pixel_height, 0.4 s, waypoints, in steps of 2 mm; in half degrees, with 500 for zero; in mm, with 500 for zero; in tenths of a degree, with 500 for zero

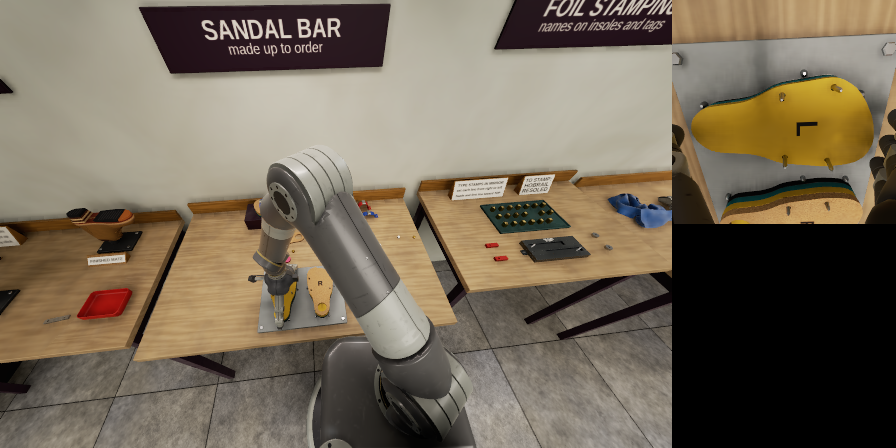R -200 843 361, -3 100 0, -1 0 100, 152, tips 0 -117 159, 30 114 163, 0 114 162, -30 113 163. Base. Camera 1701, 0 76 65, 100 0 0

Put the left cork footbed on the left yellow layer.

R283288440500494500500t500497496i500504497m500504498r500505497 B500500500
